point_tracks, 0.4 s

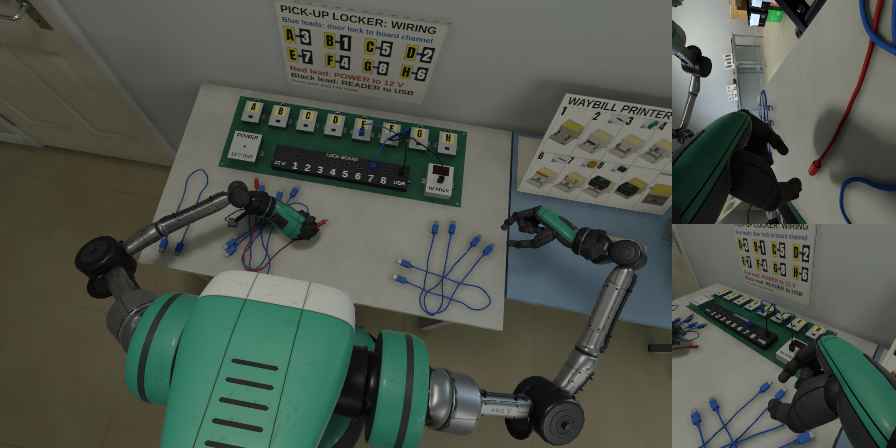R 396 24 878, -62 33 71, -18 -94 27, 11, tips 15 28 124, 15 66 125, 7 43 74, -10 40 66, -21 40 59. L -71 -4 1060, 61 -12 78, -52 -81 28, 18, tips 15 -24 124, 15 -71 126, 6 -43 75, -10 -40 66, -22 -39 60. Base. Camera 1061, 0 -32 -95
0: (563.4, 215.4, 0.793)
1: (510.7, 240.0, 0.874)
2: (506.5, 226.9, 0.882)
3: (0.015, 0.028, 0.124)
4: (0.015, 0.066, 0.125)
5: (0.007, 0.043, 0.074)
6: (-0.010, 0.040, 0.066)
7: (-0.021, 0.040, 0.059)
10: (277.7, 227.6, 0.966)
11: (305.9, 216.2, 1.065)
12: (312.8, 227.3, 1.055)
13: (0.015, -0.024, 0.124)
14: (0.015, -0.071, 0.126)
15: (0.006, -0.043, 0.075)
16: (-0.010, -0.040, 0.066)
17: (-0.022, -0.039, 0.060)
base: (0.000, 0.000, 0.000)

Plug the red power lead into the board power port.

0: (563.5, 215.5, 0.792)
1: (510.7, 240.1, 0.874)
2: (506.4, 226.9, 0.882)
5: (0.007, 0.044, 0.074)
7: (-0.021, 0.039, 0.059)
10: (278.7, 227.9, 0.971)
11: (306.5, 216.3, 1.070)
12: (313.6, 227.7, 1.060)
13: (0.015, -0.024, 0.125)
14: (0.015, -0.072, 0.126)
15: (0.006, -0.043, 0.074)
16: (-0.010, -0.040, 0.065)
17: (-0.021, -0.039, 0.060)
